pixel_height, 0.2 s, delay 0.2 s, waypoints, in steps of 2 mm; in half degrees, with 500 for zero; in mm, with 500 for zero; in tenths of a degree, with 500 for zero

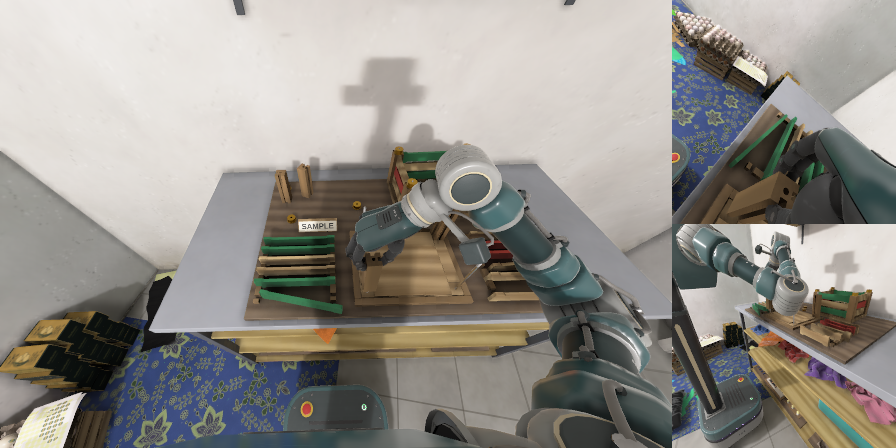R 65 392 222, -1 100 1, -100 -1 -6, 23, tips 15 27 124, 23 66 125, 6 66 125, -10 43 56, -22 42 51. Base. Camera 1367, -2 77 63, 100 2 0

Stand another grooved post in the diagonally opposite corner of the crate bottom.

R370270469499500501486t500513496i499494498m500492497r500500500l500500500 B500500500
